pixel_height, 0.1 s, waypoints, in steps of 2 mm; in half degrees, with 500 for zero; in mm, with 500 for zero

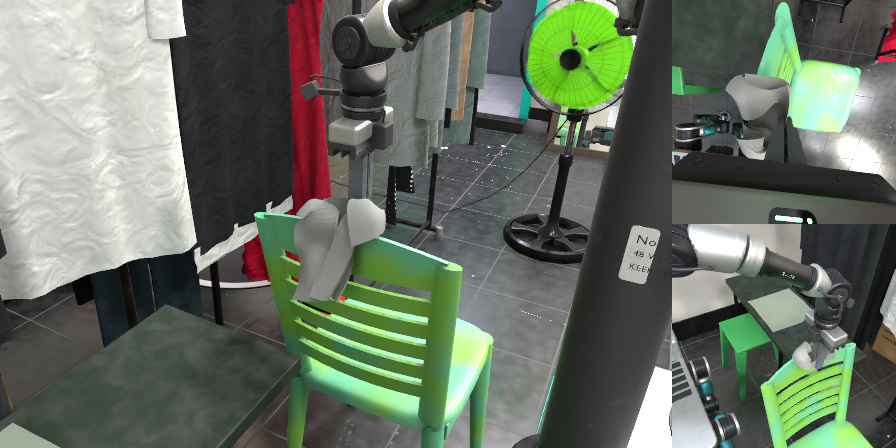R 42 410 827, 0 100 0, 48 0 87, 3. Camera 1232, 0 46 89, 100 -1 0

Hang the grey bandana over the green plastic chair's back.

R358229397500500500497
